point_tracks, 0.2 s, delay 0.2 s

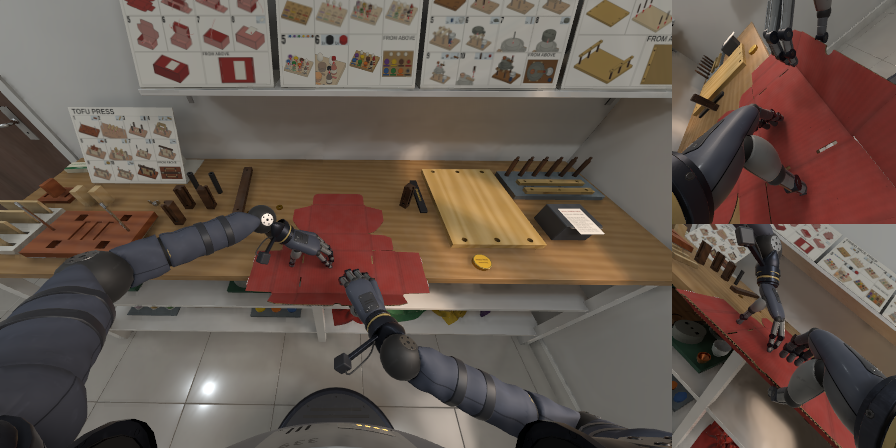R 31 184 609, -20 20 96, -31 -94 14, 49, tips 15 13 124, 21 76 125, 4 77 125, -12 77 122, -27 79 109. L -78 126 717, 4 66 75, -100 2 3, 96, tips 15 14 122, 21 -106 124, 4 -106 126, -13 -107 122, -28 -104 102. Base. Head 0 48. Camera 1471, 0 -67 -74
0: (360.4, 296.7, 0.494)
1: (350.8, 304.8, 0.604)
2: (342.7, 279.4, 0.614)
3: (0.015, 0.013, 0.124)
4: (0.021, 0.076, 0.125)
5: (0.004, 0.077, 0.125)
6: (-0.012, 0.077, 0.122)
7: (-0.027, 0.079, 0.109)
10: (304.9, 239.9, 0.627)
11: (291.8, 263.4, 0.719)
12: (328.7, 262.8, 0.715)
13: (0.015, 0.014, 0.122)
14: (0.021, -0.106, 0.124)
15: (0.004, -0.106, 0.126)
16: (-0.013, -0.107, 0.122)
17: (-0.028, -0.104, 0.102)
base: (0.000, 0.000, 0.000)
head: (0.002, 0.839)

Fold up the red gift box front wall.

0: (352.7, 261.1, 0.523)
1: (349.3, 283.8, 0.618)
2: (343.8, 264.8, 0.641)
3: (0.015, 0.022, 0.124)
6: (-0.012, 0.078, 0.122)
10: (305.7, 242.7, 0.637)
11: (291.8, 265.7, 0.727)
12: (328.3, 265.6, 0.725)
13: (0.015, 0.009, 0.124)
14: (0.022, -0.106, 0.124)
15: (0.003, -0.108, 0.126)
head: (0.005, 0.838)
